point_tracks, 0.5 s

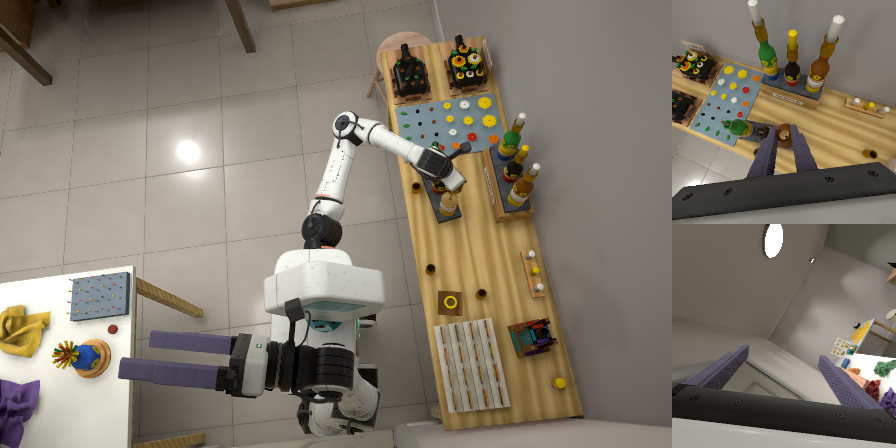R -260 175 682, -99 -13 -10, -10 -3 99, 128. L 362 -145 1496, 46 4 89, 56 76 -33, 24. Base. Camera 1694, -10 -33 -94
0: (233.1, 359.9, 0.694)
1: (127.8, 368.8, 0.608)
2: (158.2, 337.4, 0.755)
10: (445.2, 169.1, 1.389)
11: (460.5, 180.1, 1.488)
12: (451.1, 169.4, 1.503)
base: (0.000, 0.000, 0.000)

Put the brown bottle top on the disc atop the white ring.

0: (233.5, 360.1, 0.694)
1: (128.2, 369.1, 0.608)
2: (158.5, 337.6, 0.755)
10: (444.5, 172.0, 1.406)
11: (457.2, 179.7, 1.509)
12: (453.0, 174.9, 1.516)
